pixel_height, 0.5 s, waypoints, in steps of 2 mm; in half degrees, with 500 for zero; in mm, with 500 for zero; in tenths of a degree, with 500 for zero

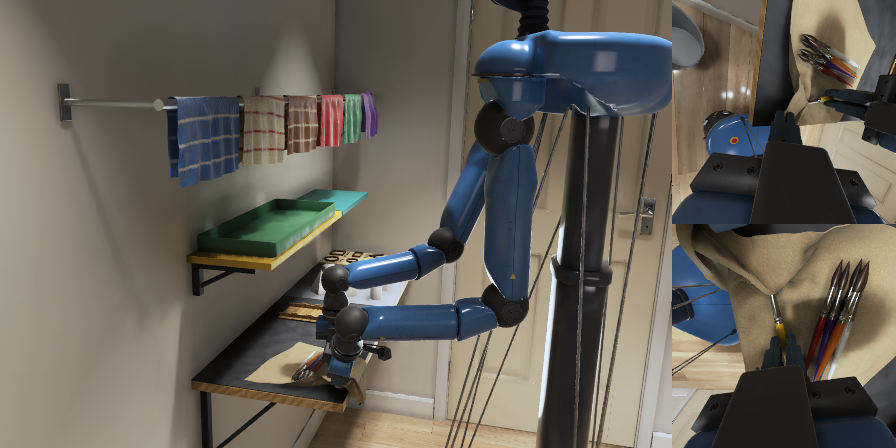R 8 688 1426, 0 100 -2, -100 0 6, 10. L 14 664 1293, -13 84 53, 23 -50 84, 2. Base. Camera 1468, 0 22 98, 100 -2 0

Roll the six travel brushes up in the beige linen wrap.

R333362390500500500490 L336381400500500500498 B500500500
